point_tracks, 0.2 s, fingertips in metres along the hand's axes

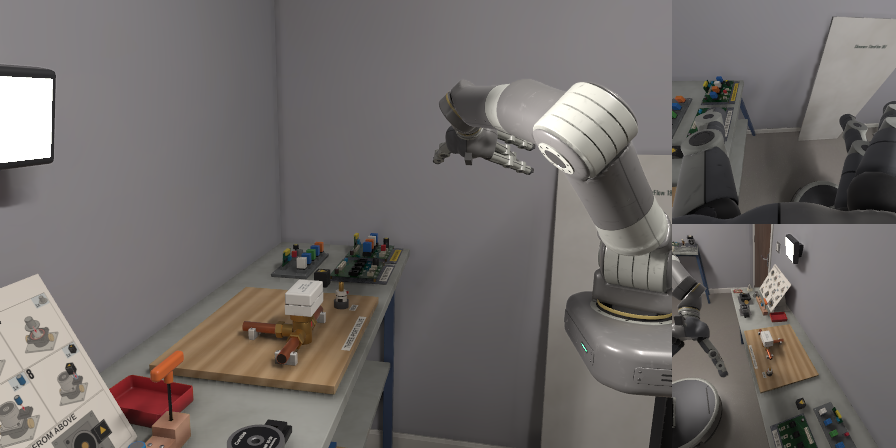R 343 -160 1354, 30 27 91, 94 6 -33, 152, tips 0 -93 176, 30 125 157, 0 90 178, -30 125 157. Base. Camera 1379, -1 -98 -21
0: (470.4, 137.7, 1.245)
1: (439.2, 157.1, 1.383)
2: (511.0, 158.7, 1.326)
3 thumb: (0.000, -0.093, 0.176)
4 index: (0.030, 0.125, 0.157)
5 middle: (0.000, 0.090, 0.178)
6 ring: (-0.030, 0.125, 0.157)
base: (0.000, 0.000, 0.000)

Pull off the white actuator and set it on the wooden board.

0: (470.6, 138.2, 1.246)
1: (439.2, 157.8, 1.384)
2: (511.0, 159.6, 1.327)
3 thumb: (0.000, -0.092, 0.176)
